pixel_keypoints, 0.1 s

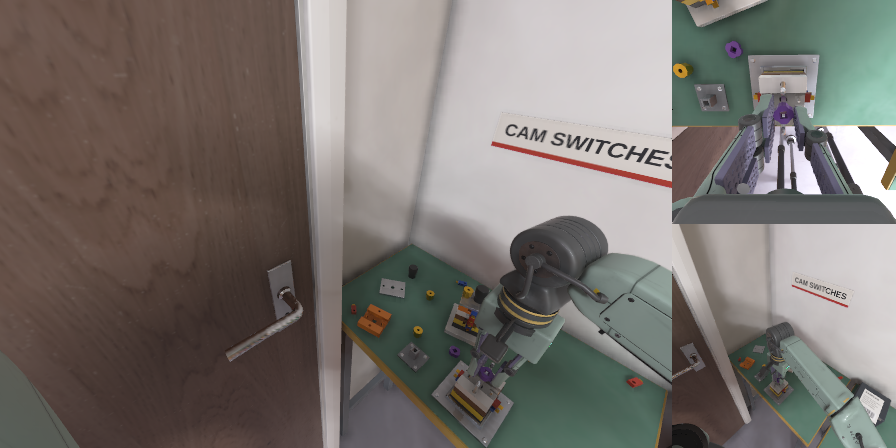R 250 236 445, 0 84 55, 63 43 -65, 20. Base. Camera 548, 0 -84 -55

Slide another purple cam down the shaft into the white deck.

R677646507641704502661729510 B500500500
